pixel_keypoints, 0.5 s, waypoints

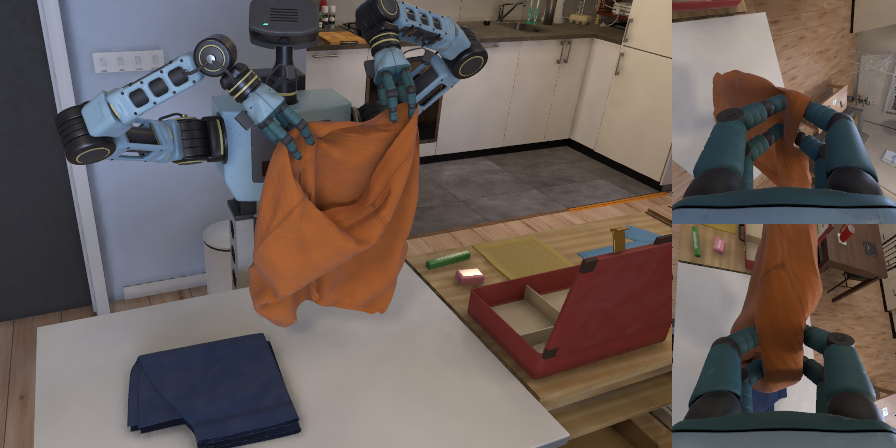R -63 -142 1108, 66 69 30, 32 10 -94, 0, tips 19 -10 128, 19 5 127, -19 8 128, -19 -8 128. L 127 -207 1160, 20 97 -16, 8 -18 -98, 0, tips 19 8 128, 19 -4 127, -19 -5 128, -19 6 128. Base. Camera 1677, 4 -88 -47

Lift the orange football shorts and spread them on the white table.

R418289494460368491463365490t500523487i500470479m500467476r500533476 L550254503564336503562342502t500477486i500531476m500532475r500468476 B500500500
